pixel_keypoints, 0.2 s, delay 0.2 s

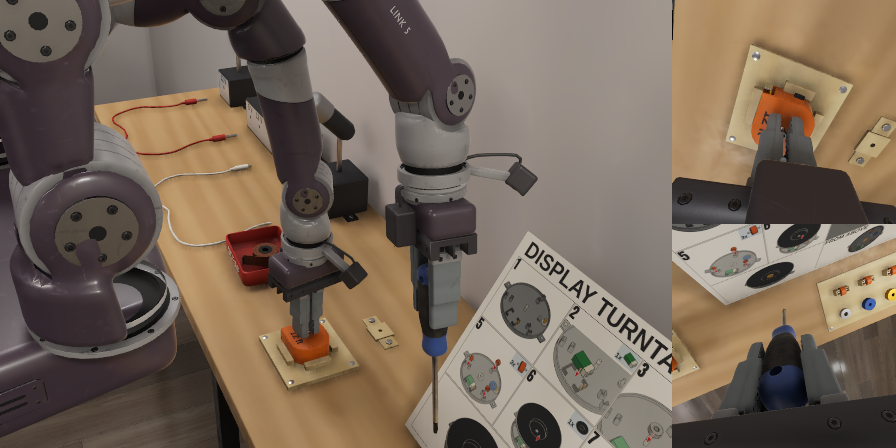R 103 85 766, 6 94 35, 27 32 -91, 33. L -43 144 1063, -3 85 52, 82 -28 50, 8. Base. Camera 1589, 1 -85 -52

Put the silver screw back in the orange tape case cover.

R596457500594614482602627519 L469547501475645500462654502 B500500500
